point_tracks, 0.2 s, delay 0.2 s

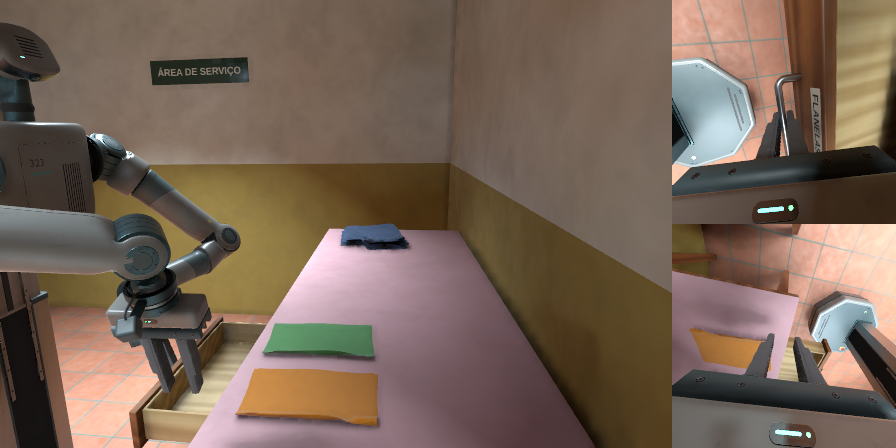R -246 253 671, 4 87 50, -100 0 9, 36. L -448 419 1155, 33 93 17, 94 -30 -19, 12. Base. Camera 1371, -2 -98 -22
0: (163.0, 325.3, 0.611)
1: (198.3, 381.8, 0.668)
2: (164.4, 380.6, 0.673)
10: (155.3, 336.4, 1.135)
11: (177.8, 373.5, 1.152)
12: (167.8, 376.2, 1.158)
base: (0.000, 0.000, 0.000)

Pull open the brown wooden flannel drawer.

0: (162.6, 325.1, 0.611)
1: (197.9, 381.6, 0.668)
2: (164.1, 380.4, 0.673)
10: (149.5, 335.7, 1.136)
11: (168.9, 373.7, 1.155)
12: (162.6, 375.2, 1.159)
